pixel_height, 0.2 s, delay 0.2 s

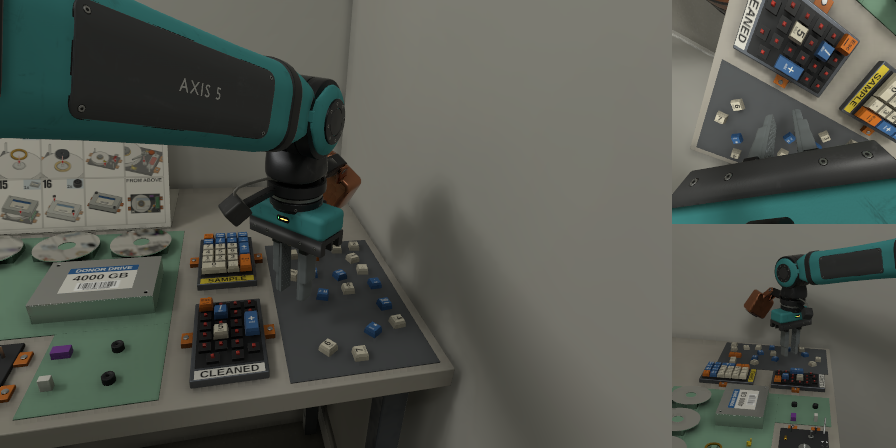R -34 324 462, 0 100 0, -83 0 55, 24. Camera 379, 3 45 89, 100 -7 0

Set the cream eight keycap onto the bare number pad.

R346272035501414499500
